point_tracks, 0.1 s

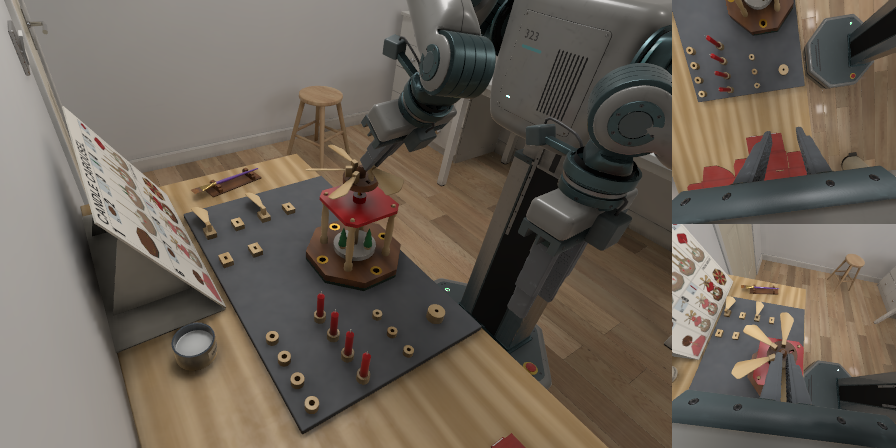R 62 -112 727, -31 30 90, 86 -32 40, 8. L 259 97 544, -6 78 62, 85 -28 45, 45. Base. Camera 622, 6 -78 -62
0: (401.7, 124.2, 0.619)
1: (363.8, 161.2, 0.722)
2: (376.8, 157.1, 0.733)
10: (569.8, 225.1, 0.470)
11: (547.2, 287.7, 0.558)
12: (516.1, 305.6, 0.529)
base: (0.000, 0.000, 0.000)

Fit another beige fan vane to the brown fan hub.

0: (400.2, 123.2, 0.620)
1: (364.6, 160.2, 0.724)
2: (374.0, 157.2, 0.732)
10: (569.7, 225.1, 0.470)
11: (547.2, 287.7, 0.558)
12: (516.1, 305.6, 0.529)
